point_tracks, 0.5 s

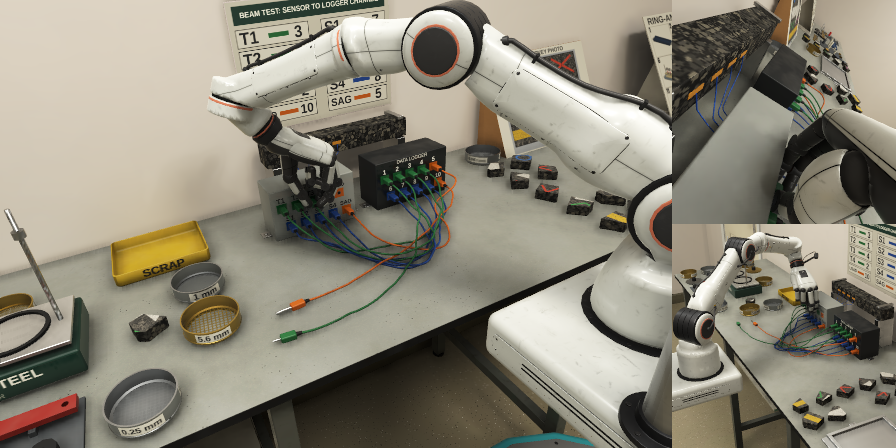R -52 -54 1023, 8 86 51, 94 -24 26, 6, tips 21 55 175, 34 84 178, 9 80 178, -14 59 81, -31 59 73. Base. Camera 539, -9 -87 -49
0: (305.9, 149.1, 0.962)
1: (306.5, 200.2, 1.020)
2: (317.5, 197.6, 1.026)
3: (0.021, 0.055, 0.175)
4: (0.034, 0.084, 0.178)
5: (0.009, 0.080, 0.178)
6: (-0.014, 0.059, 0.081)
7: (-0.031, 0.059, 0.073)
base: (0.000, 0.000, 0.000)

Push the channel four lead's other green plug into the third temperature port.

0: (306.4, 148.8, 0.961)
1: (307.0, 199.6, 1.021)
2: (316.9, 197.2, 1.027)
3: (0.022, 0.052, 0.175)
4: (0.033, 0.083, 0.177)
5: (0.009, 0.083, 0.177)
6: (-0.014, 0.058, 0.088)
7: (-0.030, 0.057, 0.079)
base: (0.001, 0.000, 0.000)
